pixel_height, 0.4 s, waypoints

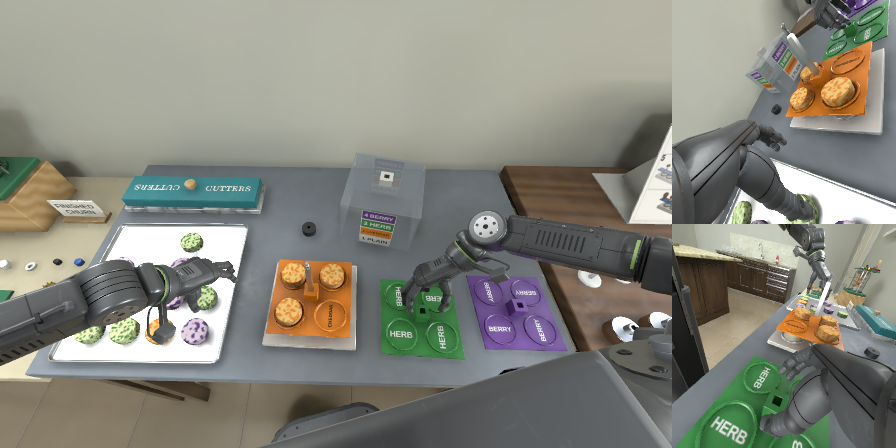R 187 596 228, -3 88 -47, -100 0 6, 53, tips 12 6 104, 20 72 106, 6 72 105, -9 34 55, -18 34 49. L -243 553 241, -5 100 6, -64 1 -77, 74, tips 12 4 104, 20 -83 106, 5 -82 105, -8 -34 55, -18 -33 50. Base. Camera 655, 0 80 60, 100 0 0

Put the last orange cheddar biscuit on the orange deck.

R424306059500500500500t500500500i500500500m500500500r500500500l500500500 L150324059504522507501t500500500i500500500m500500500r500500500l500500500 B500500500
